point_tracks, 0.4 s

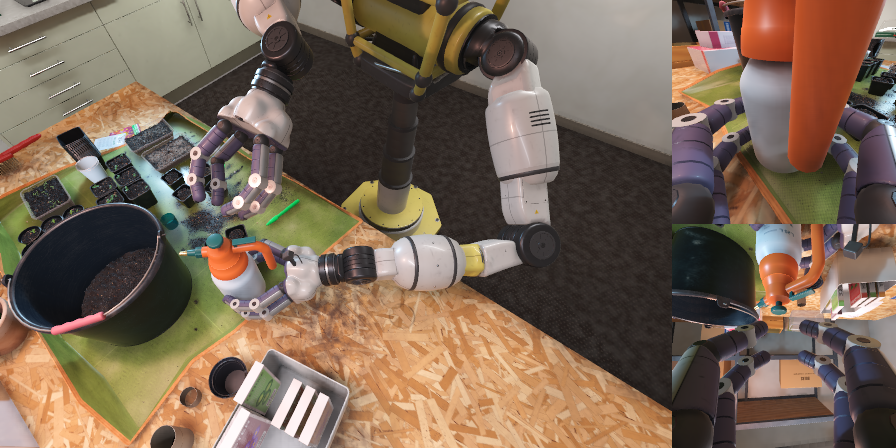R -237 -48 706, -41 91 5, 86 40 -32, 51, tips 29 -38 235, 29 38 235, -29 38 234, -29 -38 235. L -266 160 924, -97 16 18, -2 -82 58, 100, tips 30 64 234, 29 -61 234, -29 -64 234, -29 66 234. Camera 896, -5 -57 -82
0: (245.6, 147.9, 0.700)
1: (210.8, 193.9, 0.717)
2: (235.9, 206.7, 0.694)
3: (0.029, -0.038, 0.235)
4: (0.029, 0.038, 0.235)
5: (-0.029, 0.038, 0.234)
6: (-0.029, -0.038, 0.235)
10: (279.8, 275.3, 0.902)
11: (242.0, 261.7, 0.958)
12: (235.9, 301.5, 0.890)
13: (0.030, 0.064, 0.234)
14: (0.029, -0.061, 0.234)
15: (-0.029, -0.064, 0.234)
16: (-0.029, 0.066, 0.234)

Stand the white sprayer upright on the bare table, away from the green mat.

0: (237.7, 110.1, 0.715)
1: (203.9, 156.1, 0.733)
2: (228.3, 167.3, 0.710)
3: (0.029, -0.039, 0.235)
4: (0.029, 0.039, 0.236)
10: (279.2, 273.5, 0.893)
11: (240.6, 262.2, 0.945)
12: (235.2, 297.2, 0.885)
13: (0.030, 0.040, 0.231)
14: (0.029, -0.024, 0.227)
15: (-0.029, -0.027, 0.228)
16: (-0.029, 0.030, 0.229)
